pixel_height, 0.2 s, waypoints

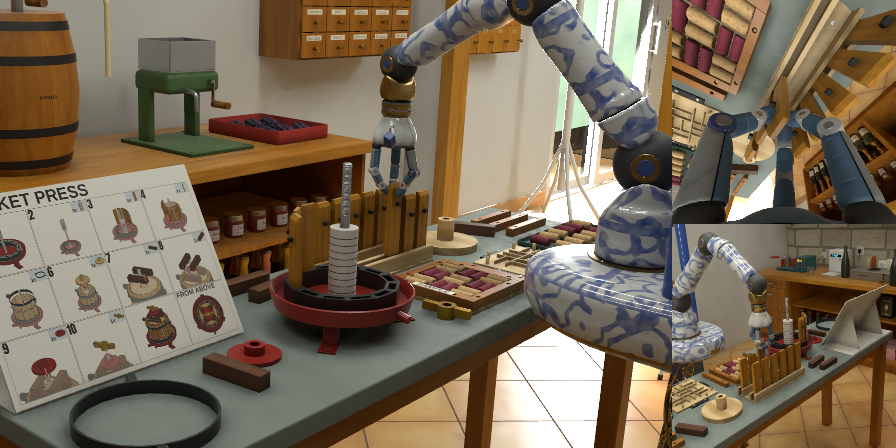R 129 399 1821, 0 100 0, -76 0 65, 6, tips 0 -19 146, 6 4 145, -5 4 145. Base. Camera 572, 1 25 97, 100 -4 0

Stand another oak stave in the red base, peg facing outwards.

R380174211500436500494t500511495i488493492m512492492
